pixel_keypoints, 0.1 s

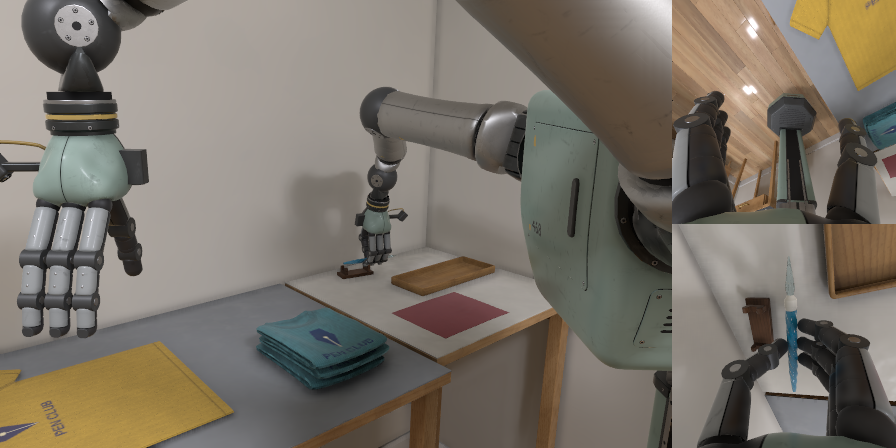R 90 86 1492, -12 89 45, 46 45 -77, 8, tips 0 -4 144, 23 24 147, 0 22 148, -23 24 147. L -226 60 522, 0 97 24, 5 -24 97, 126, tips 0 76 145, 23 -74 147, 0 -74 147, -23 -74 147. Base. Camera 521, 0 -97 -24

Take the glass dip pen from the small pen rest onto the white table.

R551490475543549472547554476t500504498i500500500m500495499r500500500 L252406500297555500226636500 B500500500
